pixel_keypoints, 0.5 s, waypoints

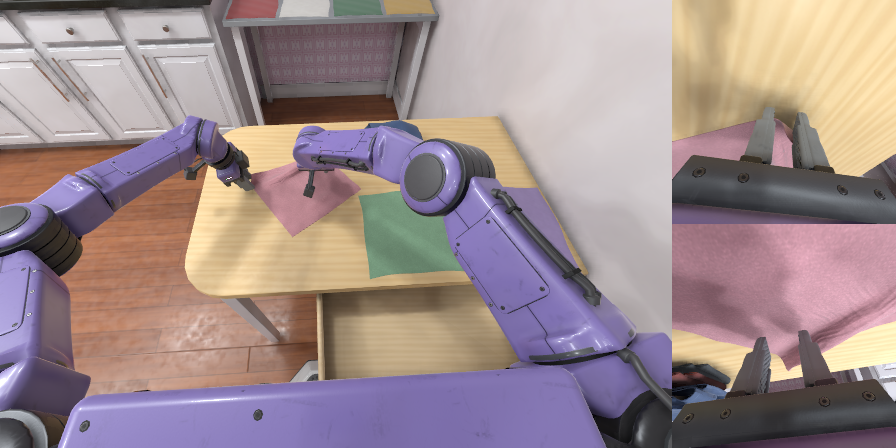R -52 -166 815, -1 0 100, -100 1 -1, 34. L -253 -121 790, 19 32 93, -26 -90 36, 24. Base. Head -3 58. Camera 1432, 0 -53 -85

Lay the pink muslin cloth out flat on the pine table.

R479394485 L386397486
